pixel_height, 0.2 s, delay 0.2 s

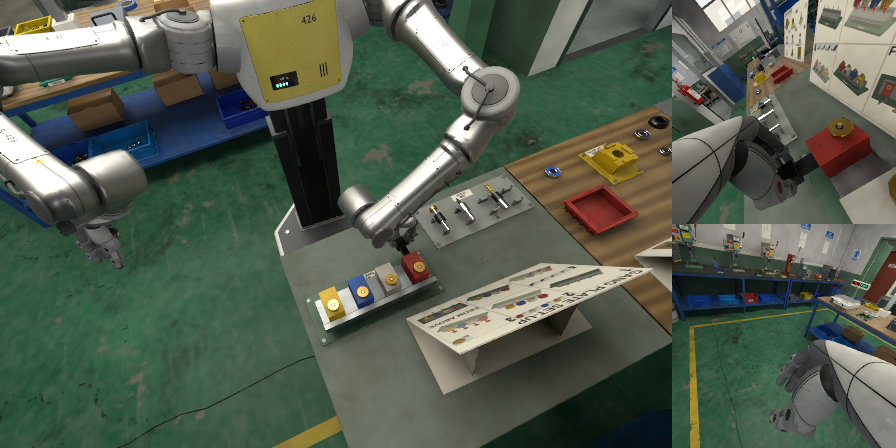R -507 552 301, -11 93 -36, -89 7 45, 33, tips 15 26 134, 26 75 135, 7 75 135, -11 43 71. L 110 802 456, 2 100 -5, -92 0 -40, 20, tips 16 -32 134, 26 -68 135, 7 -69 135, -11 -46 60. Base. Camera 880, -7 84 54, 100 9 0

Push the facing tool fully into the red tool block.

R108258328500500500501t500500500m500500500r500500500 L399240080500500500485t500467486i497518493m499516493r500500500 B500500500
